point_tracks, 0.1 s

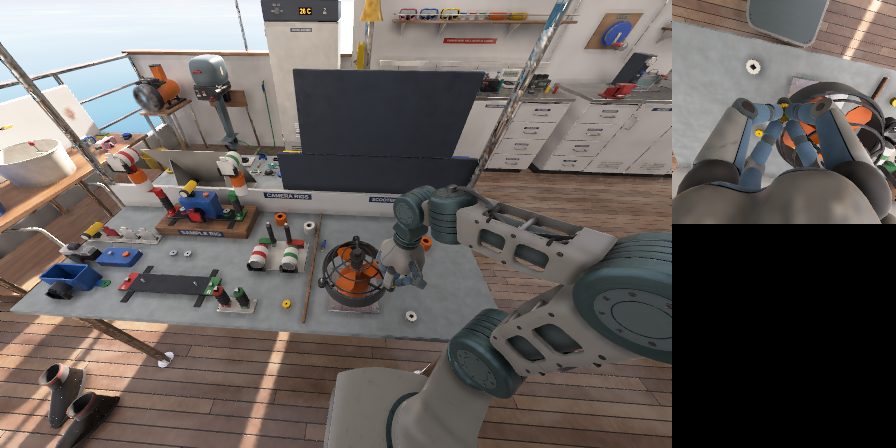R 162 151 626, 0 71 71, -79 -43 43, 13, tips 0 -16 157, 16 0 158, 0 17 158, -16 0 158. Base. Head 9 45. Camera 737, 0 -71 -71
0: (401.7, 250.3, 0.541)
1: (398.3, 280.2, 0.619)
2: (387.5, 273.9, 0.633)
3: (0.000, -0.016, 0.157)
4: (0.016, 0.000, 0.158)
5: (0.000, 0.017, 0.158)
6: (-0.016, 0.000, 0.158)
base: (0.000, 0.000, 0.000)
head: (0.162, 0.785)

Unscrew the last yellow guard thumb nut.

0: (401.2, 250.3, 0.542)
1: (395.7, 281.9, 0.615)
2: (389.2, 272.3, 0.637)
3: (0.000, -0.016, 0.158)
4: (0.016, 0.000, 0.157)
5: (0.000, 0.016, 0.158)
